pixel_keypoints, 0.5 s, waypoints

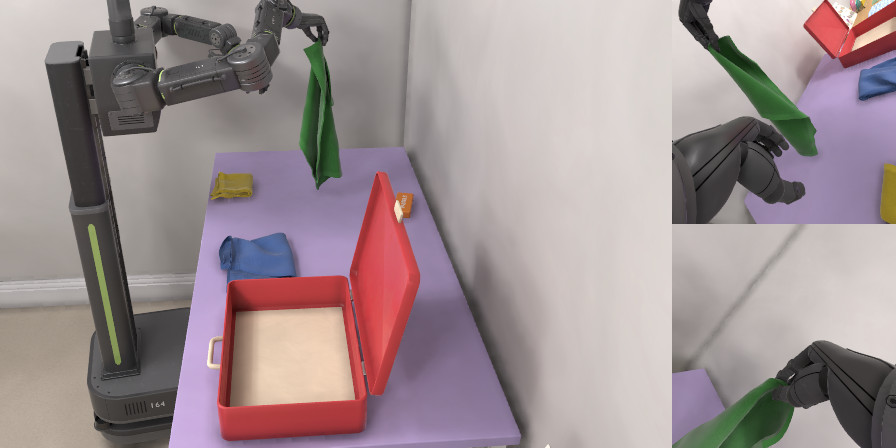R -47 -538 2051, 36 67 65, 78 -60 19, 0, tips 12 34 105, 19 44 106, 2 41 107, -11 38 102, -23 40 92. L -267 -437 2271, 15 90 42, -84 -11 53, 44, tips 12 -11 104, 18 -68 105, 3 -67 106, -11 -68 102, -23 -70 92. Base. Camera 1097, 0 -86 -51

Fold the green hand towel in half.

R467174500479231499487223500t505535481i497481491m503488493r500500500l500500500 L411245500412299499425300501t500499500i500500500m500501500r500501500l499501500 B500500500
